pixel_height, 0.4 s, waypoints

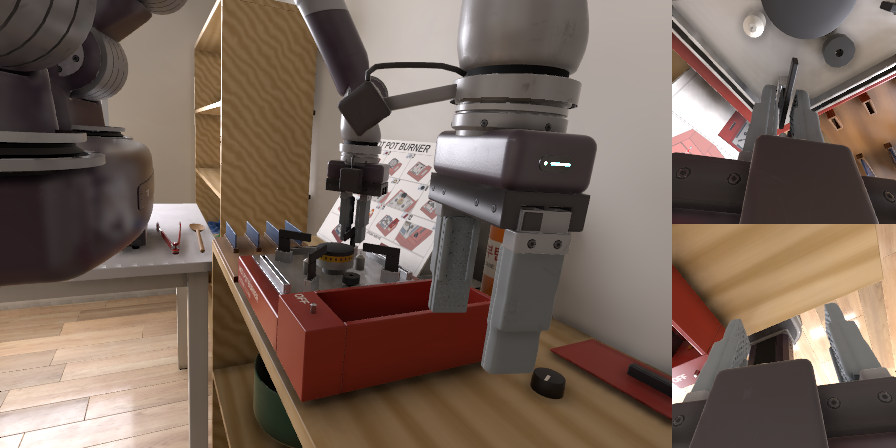R 102 113 242, 0 100 0, 16 0 -99, 69. L 41 160 653, 0 100 1, -93 -1 36, 15. Base. Camera 262, 2 22 98, 100 -7 0

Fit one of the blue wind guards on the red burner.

R473318149 L354209142 B500500500
